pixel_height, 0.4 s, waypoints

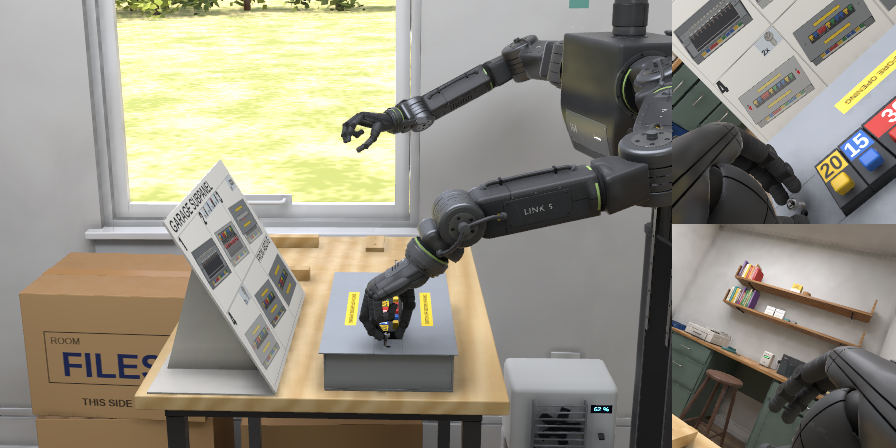R 37 429 2197, -54 67 -51, -74 -67 -11, 24, tips 12 21 104, 20 57 105, 5 57 105, -8 34 55, -18 33 50. L 70 530 1281, 0 100 0, 100 0 -6, 16, tips 13 -24 105, 20 -53 106, 5 -52 105, -8 -34 55, -18 -33 50. Base. Camera 619, 0 27 96, 100 1 0

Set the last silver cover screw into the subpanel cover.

Rt500500500i500500500m500501500r500500499l500500500 L388325095500500500498t500498500i500500500m500501499r500500500l501500500 B500500500
